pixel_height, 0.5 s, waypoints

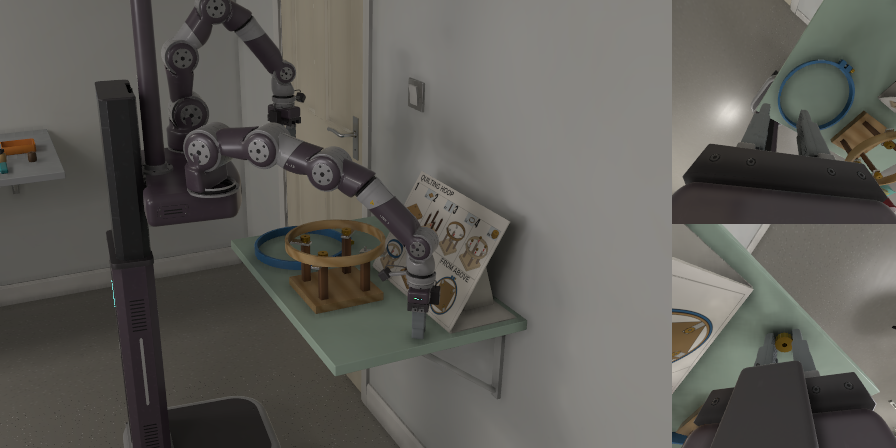R 189 956 1715, 0 100 1, -20 1 -98, 25. L -159 690 2367, -1 100 -1, 73 0 -69, 39. Base. Camera 972, 0 37 93, 100 1 0

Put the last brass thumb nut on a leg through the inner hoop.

R416318043500497500475 L284145282 B500500500
